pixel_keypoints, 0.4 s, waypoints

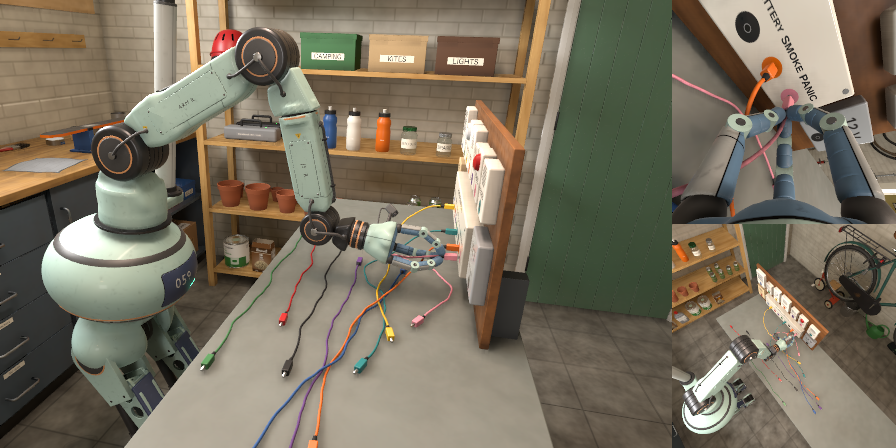R 206 66 920, 95 26 -14, -10 -15 -98, 2, tips 0 -7 146, 10 6 146, -6 4 146. Base. Camera 477, 3 -93 -36

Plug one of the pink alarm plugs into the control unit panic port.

R544523501598548513600546489t500524484i471482476m527483476 B500500500
